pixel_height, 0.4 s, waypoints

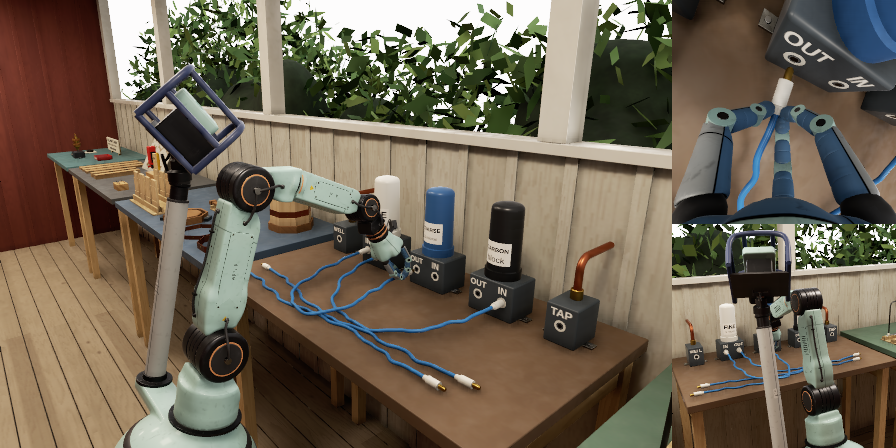R 181 551 1304, 47 85 21, 53 -8 -85, 3, tips 0 -21 146, 4 1 146, -5 0 147. Base. Camera 607, -1 29 96, 100 2 0

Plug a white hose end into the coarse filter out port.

R407271057500500500534t500528484i465482466m536482465 B500500500
